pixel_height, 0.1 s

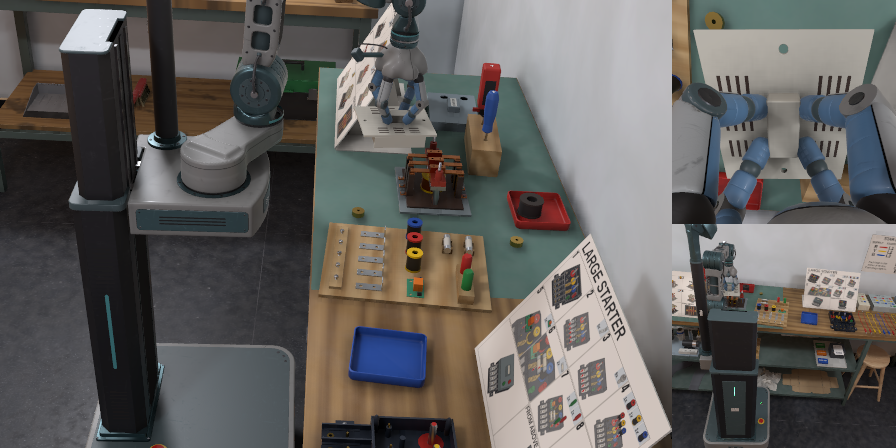R 177 820 1679, -1 100 0, 60 1 80, 39, tips 0 -30 157, 28 0 157, 0 29 157, -30 0 157. Base. Camera 1017, 3 55 83, 100 -6 0

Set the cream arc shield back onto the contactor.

R411110204501442499485t500513495i479500490m500479490r523500490 B500500500
